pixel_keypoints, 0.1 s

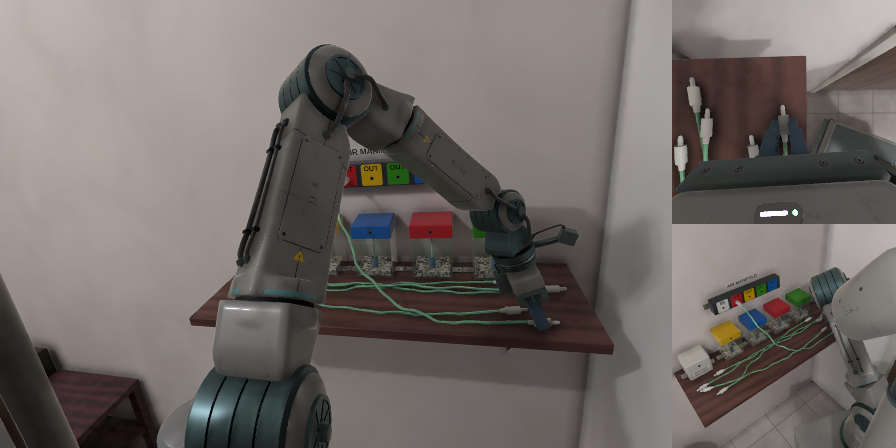R 368 172 705, 44 87 24, -20 35 -91, 13. Camera 459, -12 -94 -33

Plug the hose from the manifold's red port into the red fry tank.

R679535484699615481703624497
